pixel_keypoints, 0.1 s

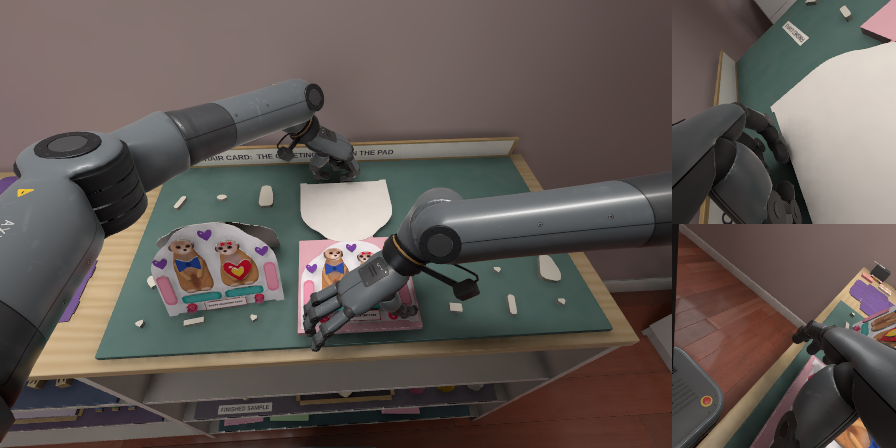R 45 167 532, 2 74 67, -96 20 -19, 96, tips 17 -36 107, 32 129 107, 6 131 107, -20 130 104. L -3 -106 763, -2 57 82, -99 10 -9, 9, tips 17 -28 108, 26 -64 109, 6 -44 74, -13 -40 67. Base. Camera 555, 0 -63 -78

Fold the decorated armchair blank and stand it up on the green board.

R530591518558643517492670517t500499499i500500500m500500500r500500501 L499373505492433504504432504t500500500i500500500m500500500r500500500
